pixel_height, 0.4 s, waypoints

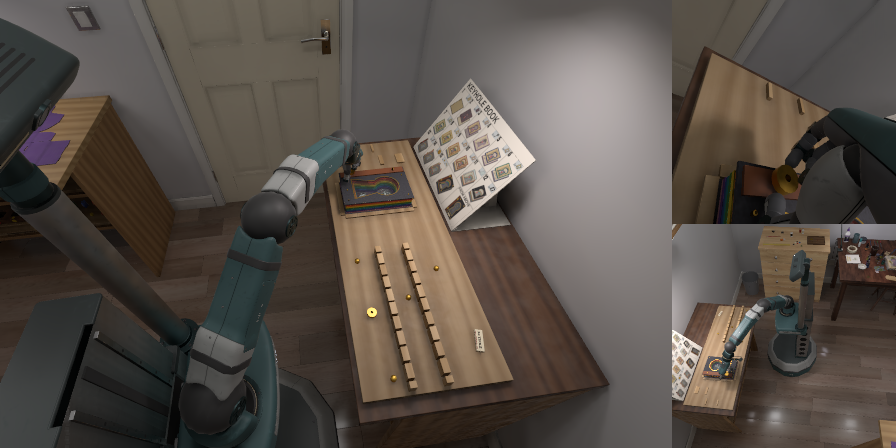R 39 740 818, 0 100 1, 40 -1 92, 18, tips 17 24 106, 17 70 107, 6 43 70. Base. Camera 811, -1 77 63, 100 2 0

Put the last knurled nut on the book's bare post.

R350166101500500500501t500500500i500499500m500501505 B500500500
